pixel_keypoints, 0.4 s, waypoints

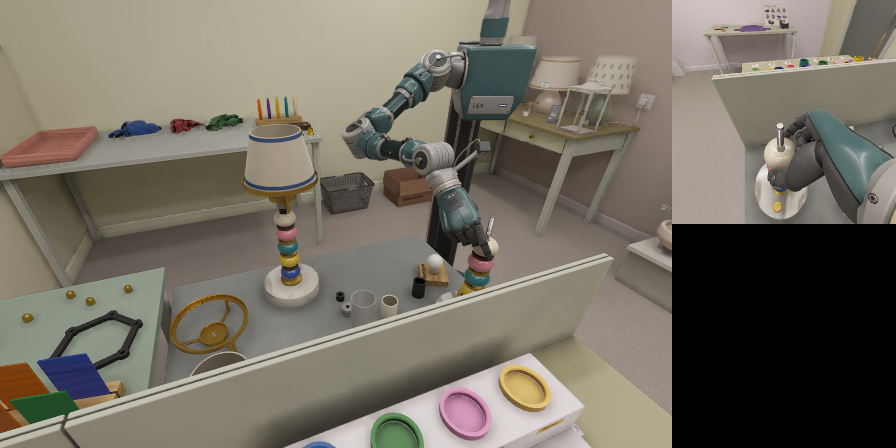R 325 43 720, 57 75 33, -18 51 -84, 37, tips 15 12 124, 15 82 126, 6 45 63, -11 42 56, -22 42 51. Base. Camera 659, -1 -86 -52

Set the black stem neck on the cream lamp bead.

R620463499642514503647539495t500495500i500504500m500498510r500498506l501497507 B500500500
